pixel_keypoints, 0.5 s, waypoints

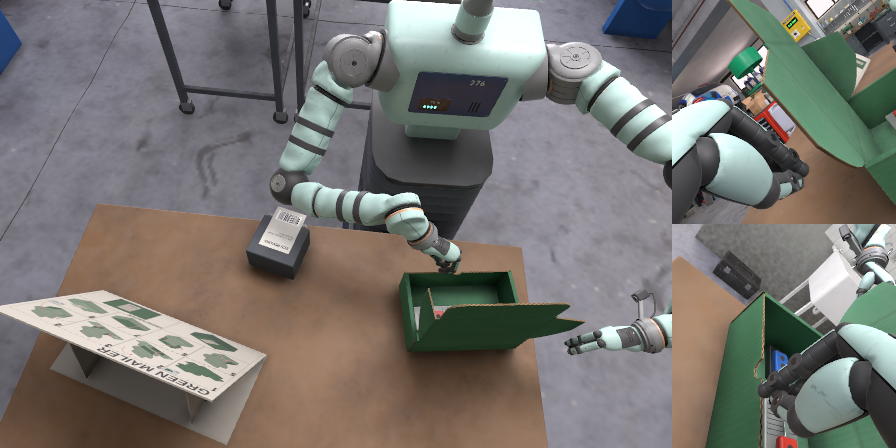R 242 96 1027, 8 56 82, 92 28 -28, 0, tips 12 41 99, 21 43 106, 3 38 104. L 472 243 908, -60 41 69, 77 7 63, 0, tips 11 -37 103, 19 -41 105, 3 -42 105. Base. Camera 1023, 4 -51 -86

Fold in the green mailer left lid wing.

R612520500599559501610564499t496496502i500500500m500503501 L795657500735680500730682500t502499500i499501500m500501499 B500500500
